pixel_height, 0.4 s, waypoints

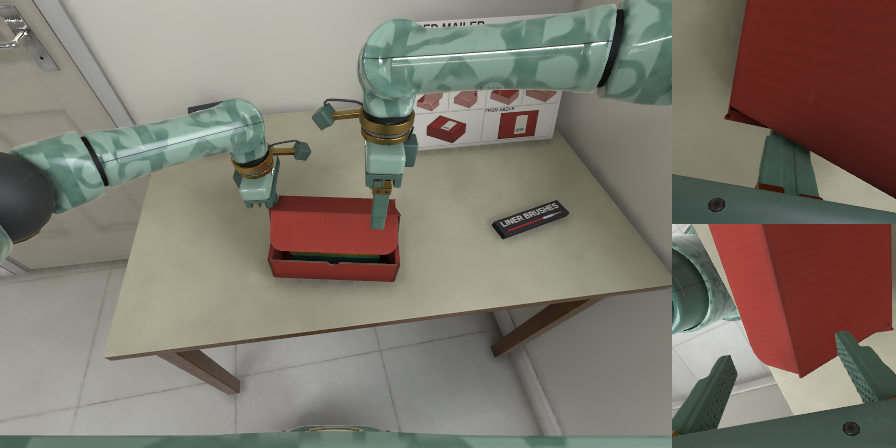R 65 407 331, 0 99 -16, 5 16 99, 83. L -124 532 412, 12 99 -1, -3 0 -100, 0. Base. Head 0 55. Camera 620, 0 82 57, 100 0 0

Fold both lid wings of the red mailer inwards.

R338202204500500500500 L275210081500500500503 B500500500 E501500
